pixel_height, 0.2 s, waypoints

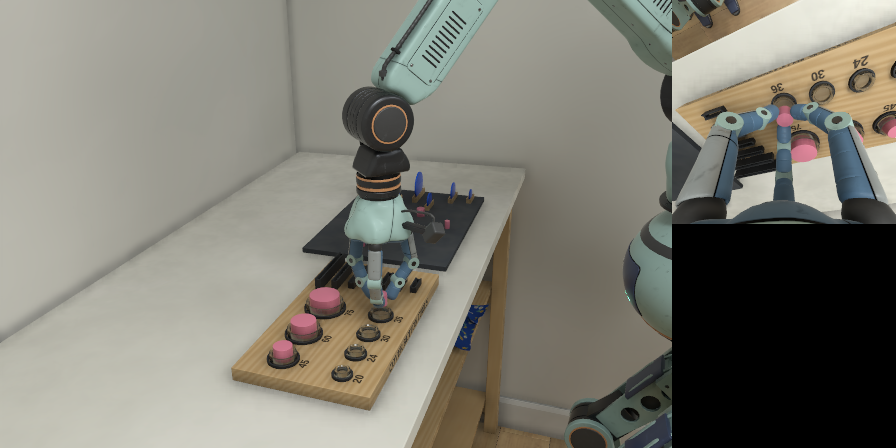R 46 444 824, 0 100 0, -95 0 -31, 16, tips 0 -15 147, 15 8 146, -14 8 147. Base. Camera 504, -2 38 93, 100 4 0

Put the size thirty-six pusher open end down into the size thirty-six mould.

R380296051500500500485t500504498i495498498m504497498
